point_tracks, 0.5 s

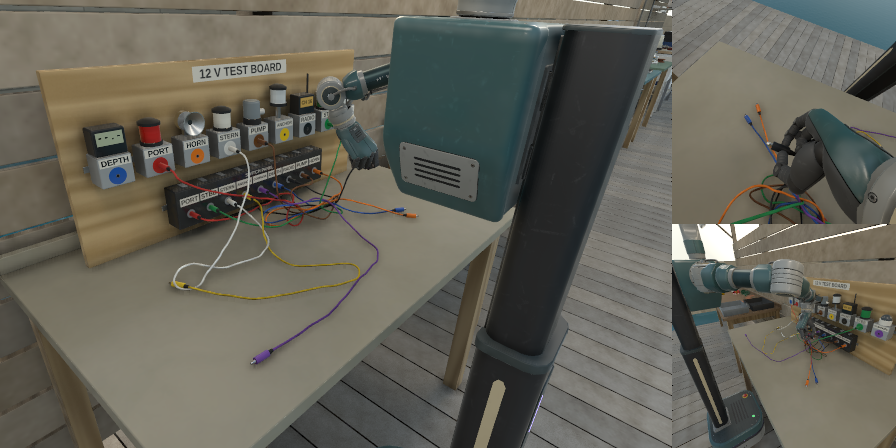R 69 -159 1177, -3 56 83, 74 57 -36, 1, tips 18 35 106, 19 56 108, 7 45 63, -10 43 56, -22 42 51. Base. Camera 557, 5 -89 -46
0: (363.9, 132.5, 1.077)
1: (357.5, 162.9, 1.180)
2: (363.3, 166.8, 1.173)
3: (0.018, 0.035, 0.106)
4: (0.019, 0.056, 0.108)
5: (0.007, 0.045, 0.063)
6: (-0.010, 0.043, 0.056)
7: (-0.022, 0.042, 0.051)
base: (0.000, 0.000, 0.000)

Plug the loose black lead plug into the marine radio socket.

0: (368.9, 120.0, 1.098)
1: (348.7, 150.4, 1.189)
2: (355.3, 153.7, 1.190)
3: (0.020, 0.050, 0.098)
4: (0.022, 0.041, 0.099)
7: (-0.021, 0.042, 0.051)
